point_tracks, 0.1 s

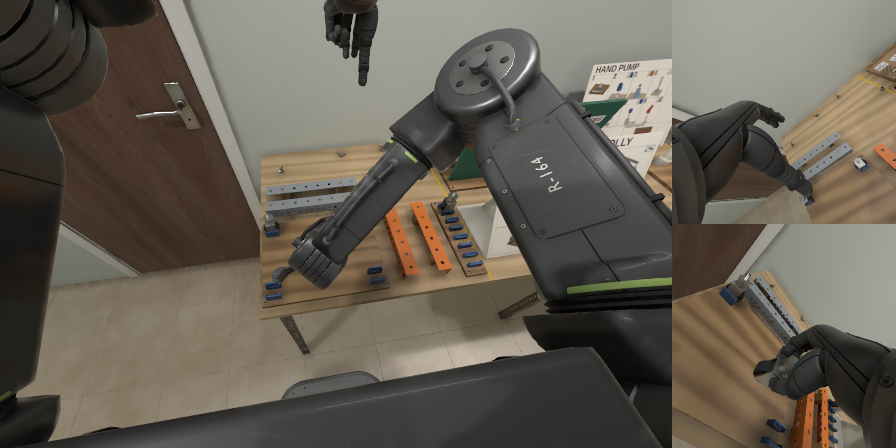R -26 59 580, 16 49 86, -16 -85 51, 22, tips 13 22 104, 19 56 105, 5 57 105, -9 35 48, -18 35 43. L 32 -255 404, 0 58 81, 15 80 -58, 81, tips 13 11 103, 20 -89 104, 5 -90 105, -9 -33 55, -18 -33 50. Base. Head -9 54. Camera 643, 0 -58 -82
0: (311.0, 223.3, 0.477)
1: (325.0, 257.2, 0.569)
2: (322.5, 240.7, 0.590)
3: (0.013, 0.022, 0.104)
4: (0.019, 0.056, 0.105)
5: (0.005, 0.057, 0.105)
6: (-0.009, 0.035, 0.048)
7: (-0.018, 0.035, 0.043)
10: (361.8, -45.8, 0.306)
11: (361.8, 78.0, 0.375)
12: (349.4, 50.1, 0.432)
13: (0.013, 0.011, 0.103)
14: (0.020, -0.089, 0.104)
15: (0.005, -0.090, 0.105)
16: (-0.009, -0.033, 0.055)
17: (-0.018, -0.033, 0.050)
base: (0.000, 0.000, 0.000)
head: (-0.150, 0.950)

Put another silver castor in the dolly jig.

0: (274.6, 235.4, 0.462)
1: (294.6, 265.1, 0.558)
2: (293.7, 254.0, 0.571)
3: (0.014, 0.038, 0.099)
4: (0.019, 0.047, 0.103)
5: (0.005, 0.051, 0.103)
6: (-0.009, 0.035, 0.047)
10: (361.3, -45.6, 0.306)
11: (361.5, 78.2, 0.375)
12: (349.1, 50.1, 0.432)
13: (0.013, 0.010, 0.103)
17: (-0.017, -0.033, 0.050)
